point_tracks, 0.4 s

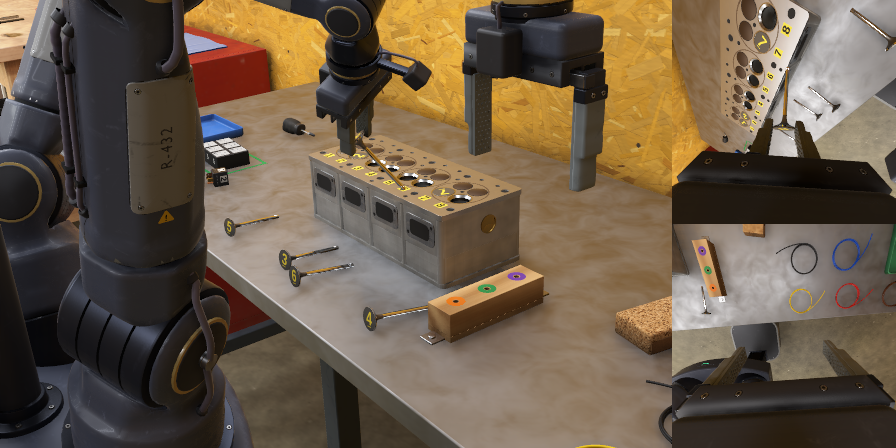R 163 -58 716, 7 91 40, 54 30 -78, 110. L 27 -120 1151, 3 62 79, -55 67 -50, 31. Camera 1416, -7 -91 -40
0: (530.5, 11.9, 0.668)
1: (475.6, 137.9, 0.767)
2: (586.3, 174.8, 0.665)
10: (353.4, 68.8, 1.056)
11: (344.9, 147.1, 1.138)
12: (364.7, 124.2, 1.164)

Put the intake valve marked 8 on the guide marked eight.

0: (530.8, 12.1, 0.668)
1: (475.8, 138.1, 0.767)
2: (586.6, 175.0, 0.665)
10: (421.6, 69.8, 1.029)
11: (404.3, 127.3, 1.134)
12: (416.5, 120.9, 1.139)
